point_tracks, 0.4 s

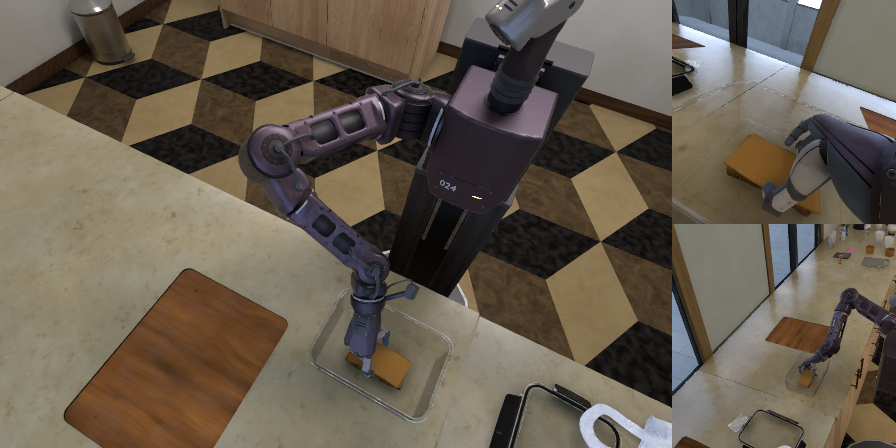R 84 264 798, 33 67 66, -46 73 -51, 37, tips 14 6 99, 13 72 100, 5 37 52, -8 36 47, -18 35 43. Camera 841, 5 -56 -83
0: (360.1, 326.0, 0.719)
1: (383.4, 344.1, 0.813)
2: (371.6, 369.8, 0.784)
3: (0.014, 0.006, 0.099)
4: (0.013, 0.072, 0.100)
5: (0.005, 0.037, 0.052)
6: (-0.008, 0.036, 0.047)
7: (-0.018, 0.035, 0.043)

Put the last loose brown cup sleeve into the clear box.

0: (360.9, 305.1, 0.676)
1: (388.4, 328.1, 0.767)
2: (374.0, 359.2, 0.730)
3: (0.013, -0.001, 0.104)
4: (0.013, 0.080, 0.105)
5: (0.005, 0.036, 0.060)
6: (-0.008, 0.034, 0.052)
7: (-0.018, 0.033, 0.047)
